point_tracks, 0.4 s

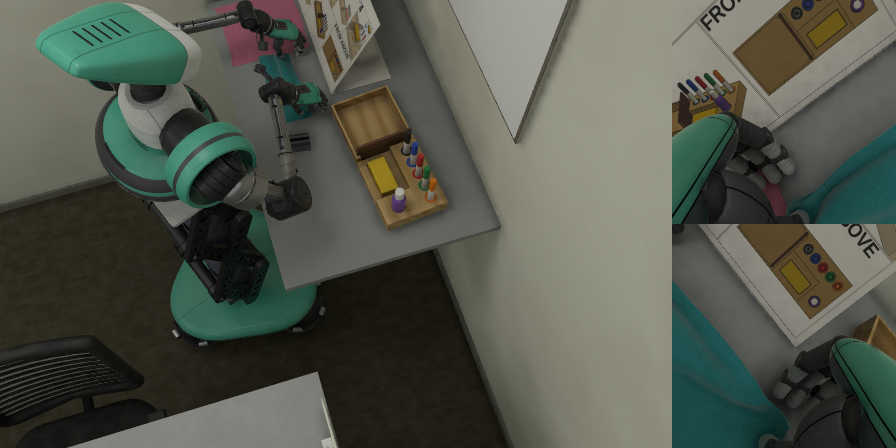R -86 -350 2060, 5 41 91, 80 -56 21, 32, tips 15 23 124, 21 70 125, 4 70 125, -13 71 122, -28 73 109. L -144 -534 2141, 3 41 91, -96 27 -9, 32, tips 15 -23 125, 21 -70 125, 4 -71 125, -12 -71 121, -27 -73 109. Base. Camera 1761, -4 -40 -92
0: (303.0, 82.3, 1.950)
1: (299.4, 110.9, 2.054)
2: (313.5, 101.8, 2.065)
3: (0.015, 0.023, 0.124)
4: (0.021, 0.070, 0.125)
5: (0.004, 0.070, 0.125)
6: (-0.013, 0.071, 0.122)
7: (-0.028, 0.073, 0.109)
10: (285.1, 26.2, 2.032)
11: (280.8, 54.0, 2.139)
12: (297.0, 49.8, 2.144)
13: (0.015, -0.023, 0.125)
14: (0.021, -0.070, 0.125)
15: (0.004, -0.071, 0.125)
16: (-0.012, -0.071, 0.121)
17: (-0.027, -0.073, 0.109)
base: (0.000, 0.000, 0.000)

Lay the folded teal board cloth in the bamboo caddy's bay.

0: (307.1, 80.4, 1.949)
1: (303.4, 109.1, 2.052)
2: (317.5, 100.0, 2.063)
5: (0.004, 0.071, 0.125)
7: (-0.028, 0.072, 0.109)
10: (289.1, 24.4, 2.030)
11: (284.6, 52.4, 2.137)
12: (300.8, 48.1, 2.141)
14: (0.021, -0.071, 0.125)
15: (0.004, -0.071, 0.126)
17: (-0.028, -0.072, 0.109)
